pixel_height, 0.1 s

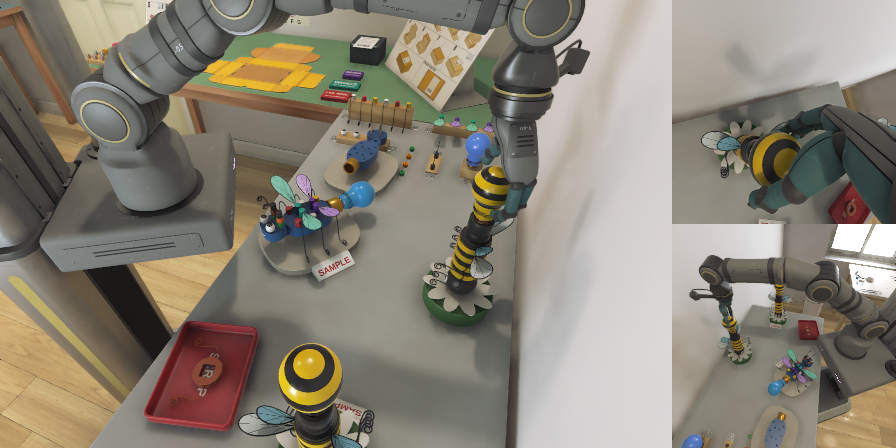R 212 326 409, -6 88 47, 10 47 -88, 67, tips 13 -1 104, 20 79 105, 5 78 105. Base. Camera 594, -1 70 72, 100 2 0

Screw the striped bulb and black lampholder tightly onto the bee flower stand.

R494185268500500500498t500503500i500499500m500499500 B500500500
